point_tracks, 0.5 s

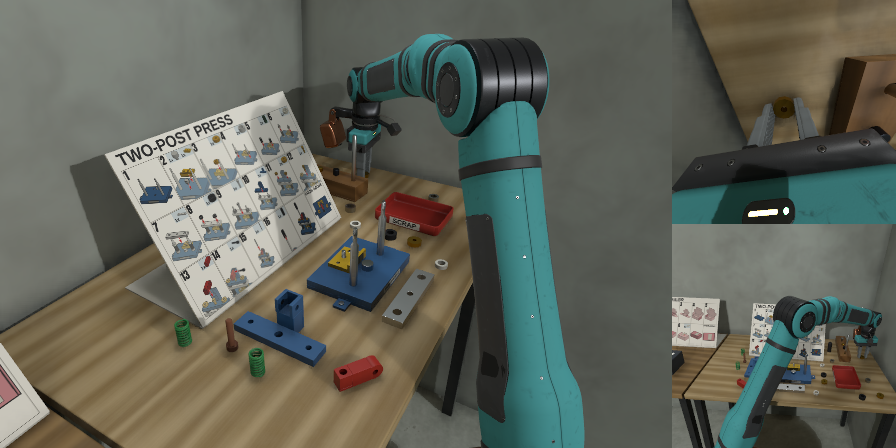R 72 -140 1243, -1 86 51, -41 46 -79, 28. Camera 530, 1 -86 -51
0: (364.5, 125.9, 1.182)
1: (365.8, 166.6, 1.262)
2: (359.1, 173.4, 1.224)

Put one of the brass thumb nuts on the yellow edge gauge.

0: (365.2, 107.5, 1.158)
1: (364.5, 152.0, 1.227)
2: (361.7, 154.6, 1.211)
